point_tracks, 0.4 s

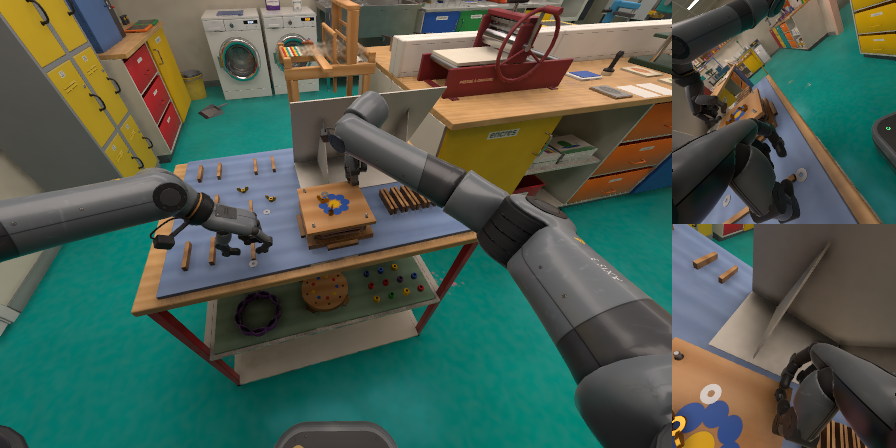R 46 -117 716, 1 85 53, -3 -53 85, 6, tips 16 29 108, 25 57 109, 6 45 64, -13 42 57. L -201 64 587, 0 68 73, -96 20 -18, 18, tips 18 -23 107, 26 -70 109, 6 -44 75, -13 -40 66. Base. Head 0 47. Camera 522, 0 -68 -73
0: (352.6, 137.9, 0.652)
1: (351.8, 183.4, 0.705)
2: (351.0, 179.8, 0.727)
3: (0.016, 0.029, 0.108)
4: (0.025, 0.057, 0.109)
5: (0.006, 0.045, 0.064)
6: (-0.013, 0.042, 0.057)
10: (232.6, 213.8, 0.499)
11: (239.6, 252.5, 0.584)
12: (256.5, 248.8, 0.591)
13: (0.018, -0.023, 0.107)
14: (0.026, -0.070, 0.109)
15: (0.006, -0.044, 0.075)
16: (-0.013, -0.040, 0.066)
base: (0.000, 0.000, 0.000)
head: (-0.009, 0.819)

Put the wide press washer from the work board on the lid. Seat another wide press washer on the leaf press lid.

0: (353.7, 141.6, 0.637)
1: (351.9, 183.9, 0.711)
2: (351.4, 179.9, 0.726)
3: (0.020, 0.040, 0.103)
4: (0.024, 0.048, 0.104)
6: (-0.013, 0.043, 0.057)
10: (238.5, 224.3, 0.520)
11: (244.5, 260.3, 0.604)
12: (260.7, 256.7, 0.611)
14: (0.026, -0.071, 0.109)
15: (0.006, -0.045, 0.075)
16: (-0.013, -0.040, 0.067)
head: (-0.006, 0.819)
